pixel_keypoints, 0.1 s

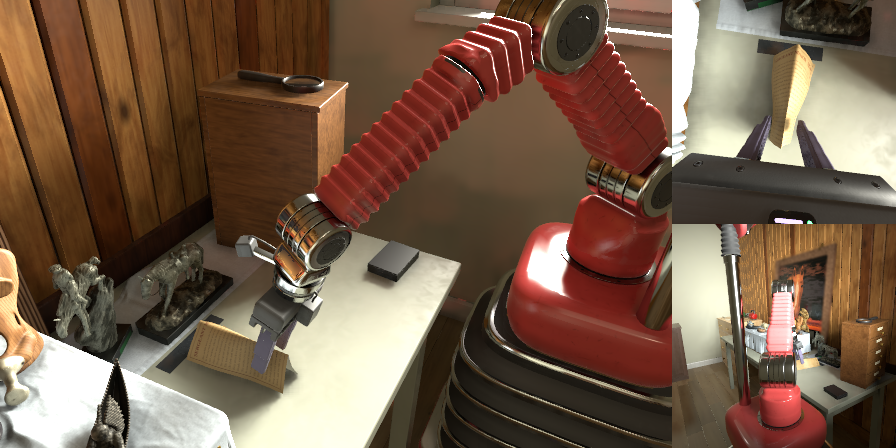R -107 209 836, -29 73 62, 47 -46 75, 48. Camera 1416, 2 -85 -53

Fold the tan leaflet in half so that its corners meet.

R429608519402697518426659517
